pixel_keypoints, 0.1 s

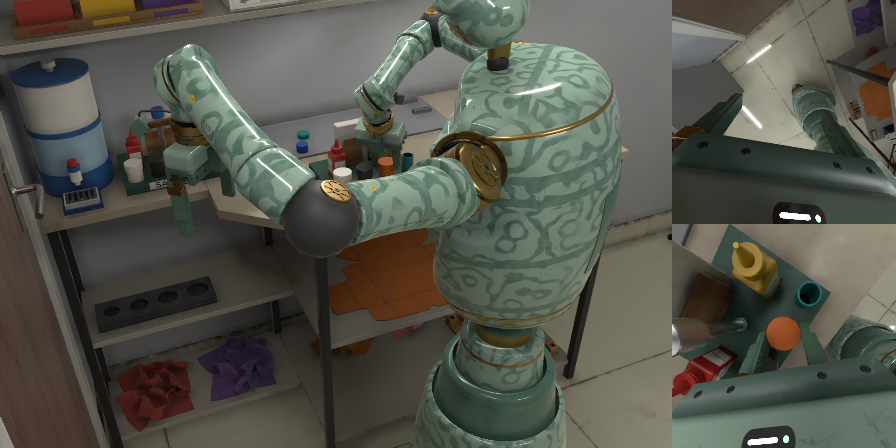R 121 -150 1676, 18 61 77, 92 17 -36, 43. L -195 -25 1062, 3 83 56, 39 -52 76, 110. Base. Camera 889, -3 -83 -56

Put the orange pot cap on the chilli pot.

R542358503539408502559413504 L361369500
